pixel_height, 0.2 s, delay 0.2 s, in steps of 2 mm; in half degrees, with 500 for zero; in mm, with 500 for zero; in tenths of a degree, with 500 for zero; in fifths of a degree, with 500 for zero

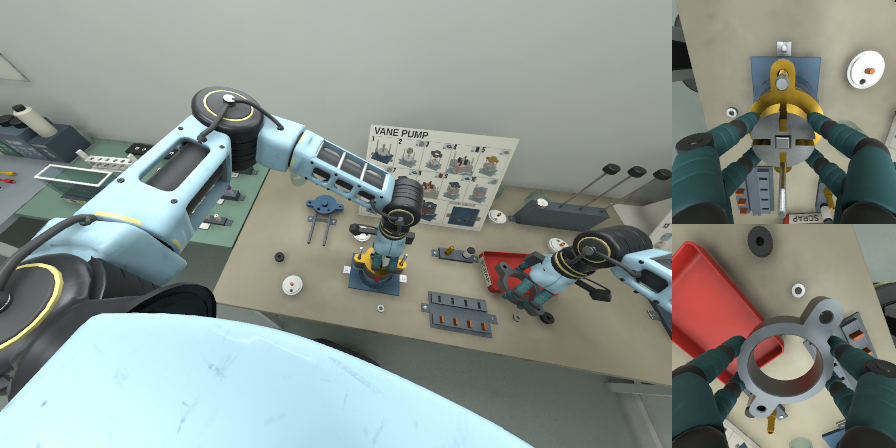R 467 565 177, 0 100 0, -67 0 -75, 70, tips 20 -42 131, 19 45 131, -19 45 131, -19 -42 131. L 119 536 248, 0 100 -1, 17 1 99, 41, tips 19 28 130, 19 -29 131, -19 -27 131, -19 26 130. Base. Head 21 57. Camera 1446, 0 84 55, 100 0 0

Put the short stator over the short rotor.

R520285442500500500485t499538489i504442477m504442477r504556478 L381257452500500500485t499467486i503551466m503549469r503453471 B500500500
